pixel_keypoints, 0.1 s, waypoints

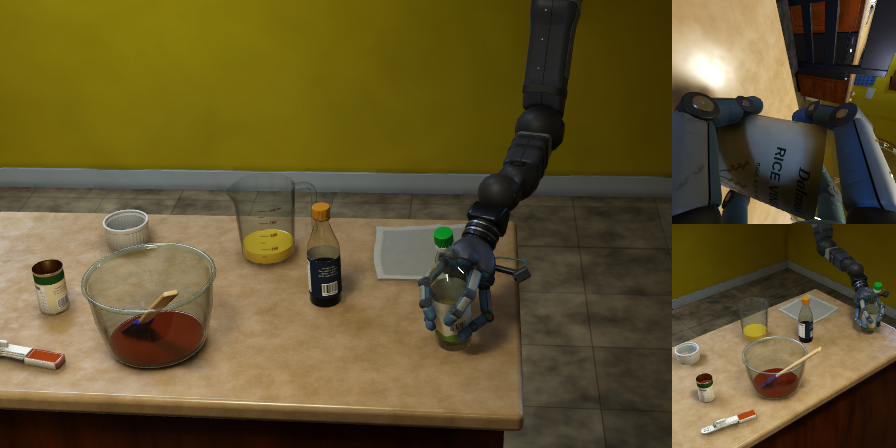R 174 158 1812, -41 83 -37, -83 -51 -23, 46, tips 0 -39 144, 21 1 142, 0 23 143, -34 3 143. Camera 1998, -4 -88 -48

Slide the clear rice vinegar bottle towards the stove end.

R634556504617655495592628498t500507499i495506498m507493498r509489497
